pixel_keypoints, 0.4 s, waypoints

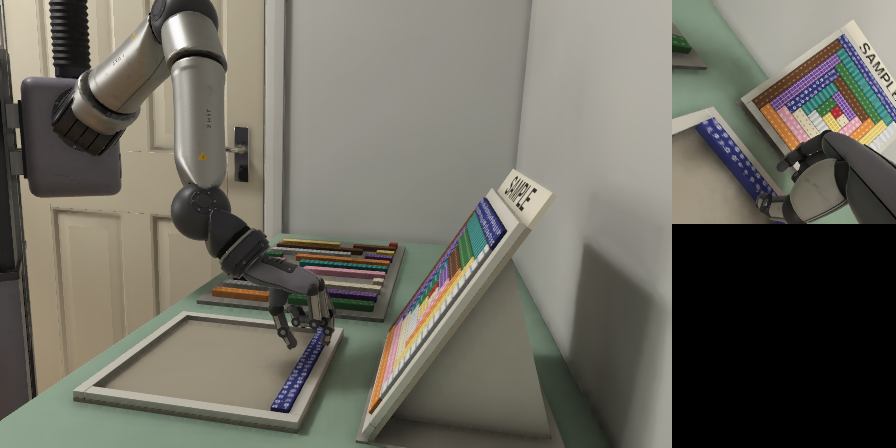R -35 140 648, 17 97 15, 97 -14 -19, 17, tips 13 19 104, 13 61 105, 5 36 62, -8 34 55. Base. Camera 302, 3 -98 -19

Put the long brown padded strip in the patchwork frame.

R466479729464596718489588743t500499500i500501500m500501500r500500500 B500500500
